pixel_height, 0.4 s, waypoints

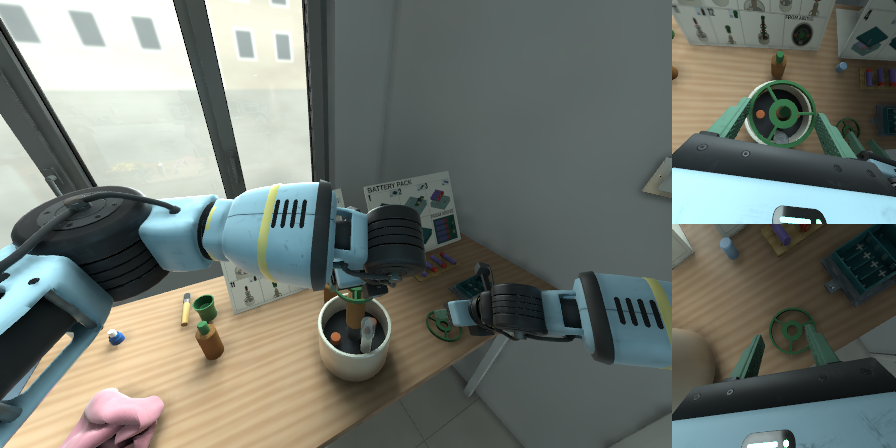R 291 485 369, -5 82 57, 100 0 9, 58. L 42 333 329, -12 84 53, 97 0 23, 89. Base. Camera 569, 0 52 86, 100 0 0

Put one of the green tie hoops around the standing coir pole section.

R451313084 L357284220500501500490 B500500500
